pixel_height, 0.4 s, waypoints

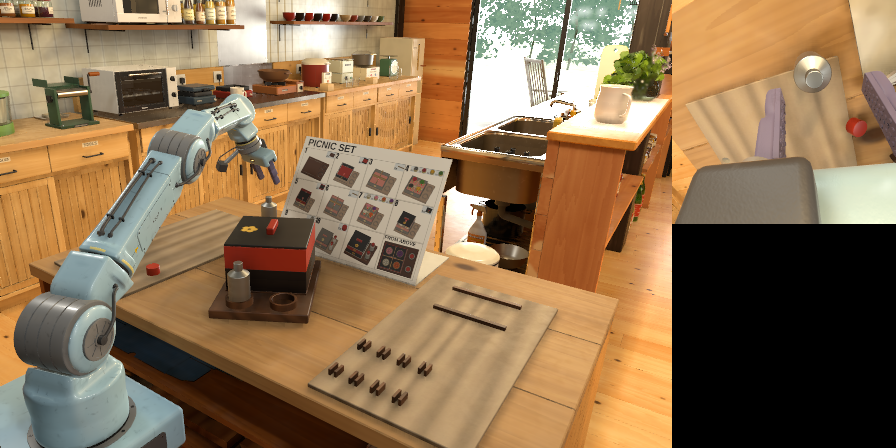R -199 409 1442, 29 92 28, 72 -1 -70, 56. Base. Camera 563, 1 36 93, 100 -2 0

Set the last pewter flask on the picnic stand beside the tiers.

R263203070501500500500 B500500500
